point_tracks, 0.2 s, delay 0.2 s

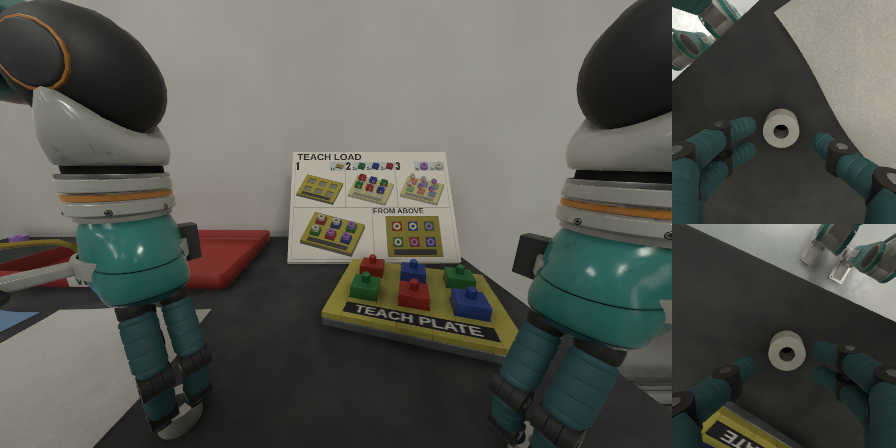R 164 146 169, -2 97 26, -90 10 -43, 47, tips 0 -32 146, 12 31 147, -12 31 147. L -152 135 200, 0 97 25, -77 -16 62, 46, tips 0 32 146, 12 -31 147, -12 -31 147. Base. Head 5 15. Camera 234, 0 -97 -26
0: (606.4, 272.3, 0.137)
1: (572.8, 397.7, 0.183)
2: (530.5, 440.1, 0.154)
3: (0.000, -0.032, 0.146)
4: (0.012, 0.031, 0.147)
5: (-0.012, 0.031, 0.147)
10: (134.8, 247.5, 0.171)
11: (154.6, 354.6, 0.221)
12: (177.0, 397.8, 0.180)
13: (0.000, 0.032, 0.146)
14: (0.012, -0.031, 0.147)
15: (-0.012, -0.031, 0.147)
base: (0.000, 0.000, 0.000)
head: (0.088, 0.262)

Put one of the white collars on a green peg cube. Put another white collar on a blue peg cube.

0: (604.7, 274.1, 0.138)
1: (572.0, 398.6, 0.183)
2: (529.3, 441.4, 0.155)
3: (0.000, -0.033, 0.146)
5: (-0.012, 0.032, 0.147)
10: (135.9, 249.5, 0.172)
11: (155.2, 355.4, 0.222)
12: (177.8, 398.6, 0.181)
13: (0.000, 0.033, 0.146)
15: (-0.012, -0.032, 0.147)
